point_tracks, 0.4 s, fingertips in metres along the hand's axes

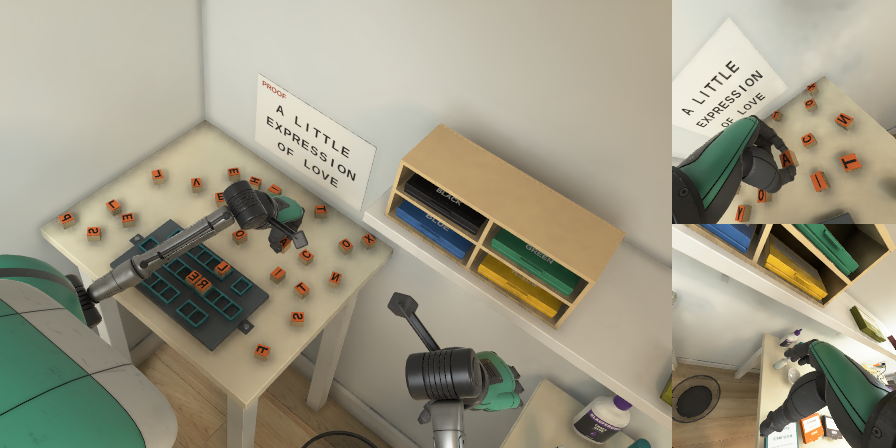R 169 236 858, -13 62 77, 87 -30 39, 96, tips 15 -12 123, 21 106 124, 4 106 125, -13 107 122, -28 104 102. L -101 35 1238, -13 62 78, -57 60 -57, 9, tips 15 -29 124, 15 -63 125, 7 -44 64, -10 -41 57, -21 -41 52. Base. Camera 1060, 13 -62 -77
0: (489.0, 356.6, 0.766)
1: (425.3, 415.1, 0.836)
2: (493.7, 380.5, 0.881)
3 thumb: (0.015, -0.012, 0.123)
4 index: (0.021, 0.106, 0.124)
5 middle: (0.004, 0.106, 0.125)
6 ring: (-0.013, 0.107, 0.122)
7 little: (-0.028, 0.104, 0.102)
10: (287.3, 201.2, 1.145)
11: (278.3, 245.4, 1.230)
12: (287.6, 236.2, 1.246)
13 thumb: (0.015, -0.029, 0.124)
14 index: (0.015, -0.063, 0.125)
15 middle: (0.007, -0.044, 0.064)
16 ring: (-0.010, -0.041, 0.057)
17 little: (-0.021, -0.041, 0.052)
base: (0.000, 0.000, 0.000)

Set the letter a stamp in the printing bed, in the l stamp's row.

0: (488.8, 356.6, 0.765)
1: (425.2, 415.1, 0.836)
2: (493.6, 380.5, 0.881)
10: (247.3, 230.6, 1.102)
11: (242.1, 273.1, 1.189)
12: (249.4, 266.6, 1.200)
13 thumb: (0.016, -0.043, 0.120)
14 index: (0.017, -0.050, 0.121)
15 middle: (0.007, -0.045, 0.064)
16 ring: (-0.010, -0.042, 0.056)
17 little: (-0.021, -0.041, 0.051)
